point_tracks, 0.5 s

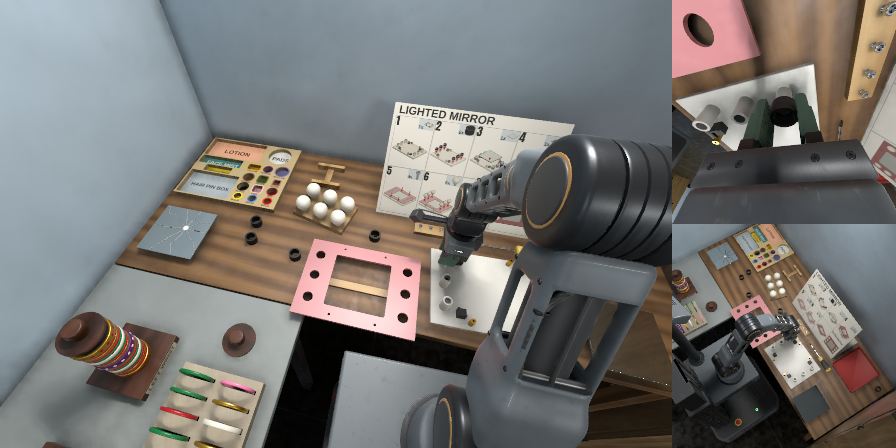R 272 74 733, -1 61 79, 28 -76 59, 30. Base. Head 11 52. Camera 1463, 0 -61 -79
0: (464.1, 223.3, 0.638)
1: (446.3, 261.9, 0.718)
2: (447.4, 245.2, 0.747)
base: (0.000, 0.000, 0.000)
head: (0.196, 0.915)

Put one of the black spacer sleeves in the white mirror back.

0: (462.1, 227.0, 0.648)
1: (444.8, 263.6, 0.730)
2: (445.8, 248.9, 0.756)
base: (0.000, 0.000, -0.001)
